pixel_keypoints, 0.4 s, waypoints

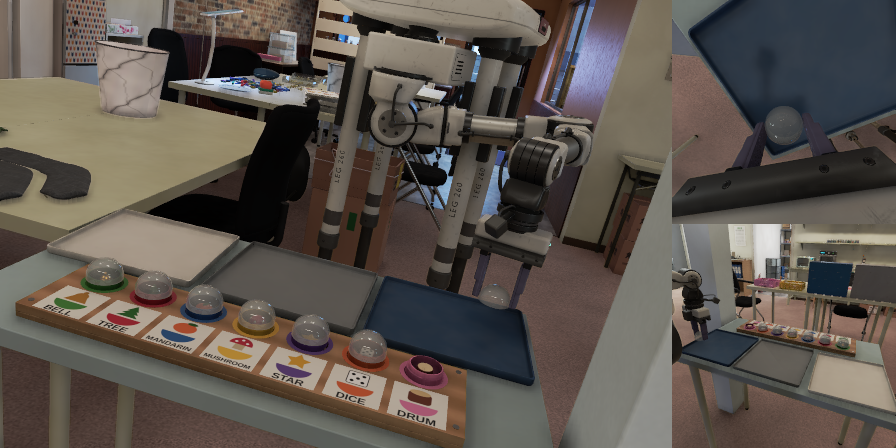R 262 115 905, -17 93 31, -88 -29 38, 50. Base. Camera 411, 17 -93 -32

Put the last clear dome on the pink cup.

R649501337650632344605608346 B500500500
